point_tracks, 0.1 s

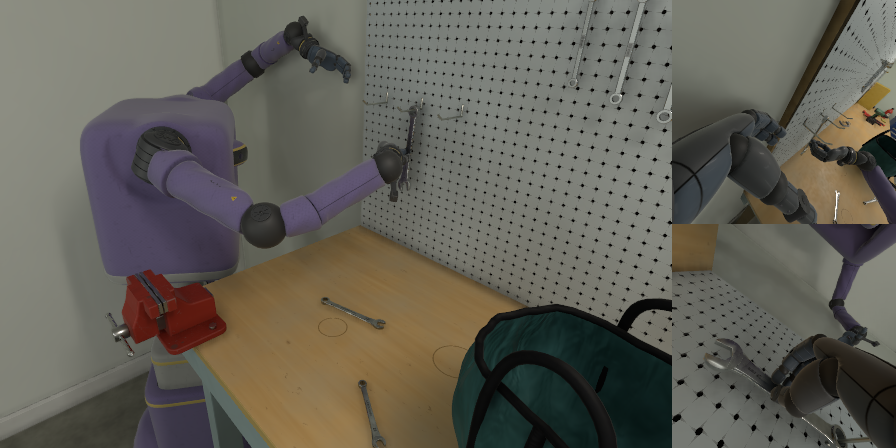R 176 -175 1111, 75 -18 63, -65 -36 67, 2, tips 17 32 105, 26 49 106, 7 49 106. L -17 -432 1229, 4 84 -55, -96 -11 -25, 83, tips 17 11 104, 26 -92 107, 7 -92 107. Camera 620, 0 -90 -43
0: (370.3, 159.4, 1.035)
1: (406.0, 156.4, 1.104)
2: (399.7, 154.2, 1.118)
3: (0.017, 0.032, 0.105)
4: (0.026, 0.049, 0.106)
5: (0.007, 0.049, 0.106)
10: (327.5, 46.6, 1.294)
11: (311.5, 68.5, 1.216)
12: (346.1, 75.7, 1.241)
13: (0.017, 0.011, 0.104)
14: (0.026, -0.092, 0.107)
15: (0.007, -0.092, 0.107)

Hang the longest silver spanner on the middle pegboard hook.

0: (371.9, 161.0, 1.042)
1: (407.1, 157.4, 1.110)
2: (401.3, 155.5, 1.124)
3: (0.020, 0.054, 0.094)
4: (0.026, 0.034, 0.098)
5: (0.007, 0.042, 0.103)
10: (327.4, 46.5, 1.294)
11: (311.5, 68.5, 1.215)
12: (346.0, 75.7, 1.241)
